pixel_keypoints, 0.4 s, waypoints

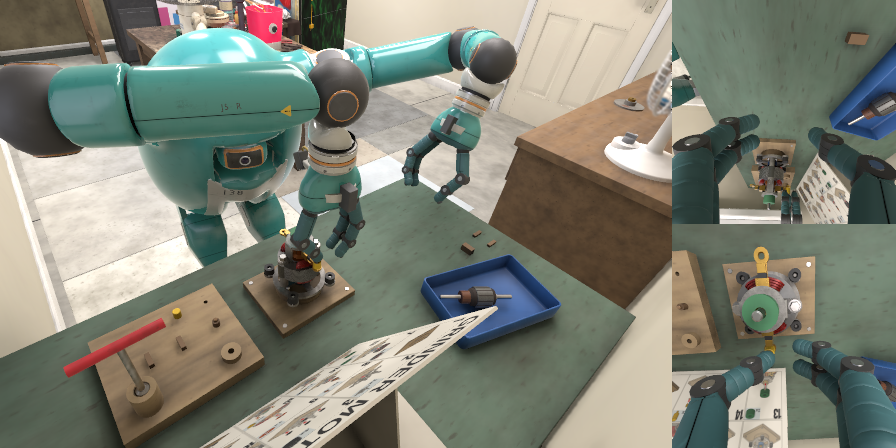R -14 37 562, -6 76 64, 79 -36 50, 17, tips 0 -18 145, 12 17 147, -12 16 146. L 171 -71 712, -38 85 37, 64 53 -56, 49, tips 0 34 146, 12 -33 147, -12 -33 147. Base. Camera 526, 7 -76 -65

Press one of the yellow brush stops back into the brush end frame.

R495423482479535484502518488t500499500i500500500m500500500 L620353500604457497574429502t500500500i500499500m500500500 B500500500
